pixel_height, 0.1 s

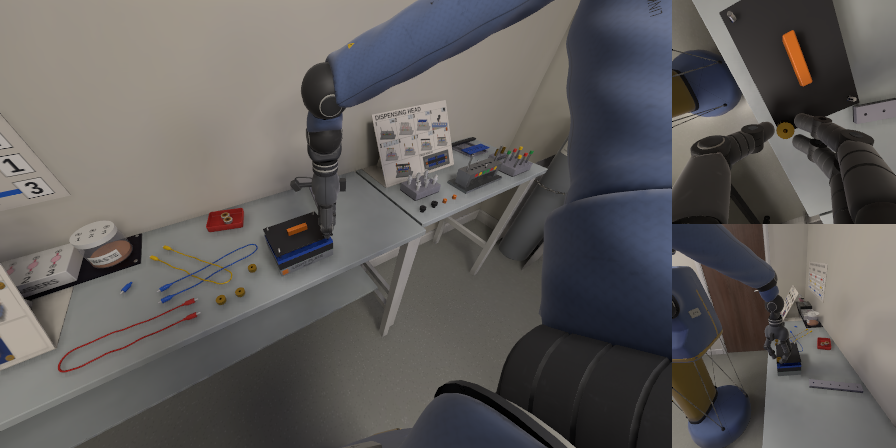R -26 468 520, 0 100 1, -3 -1 100, 24, tips 0 -24 177, 15 23 178, -15 23 178. Base. Camera 591, 0 66 75, 100 0 0

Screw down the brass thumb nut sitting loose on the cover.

R326225123500500500499t500500500i500500500m500499500 B500500500
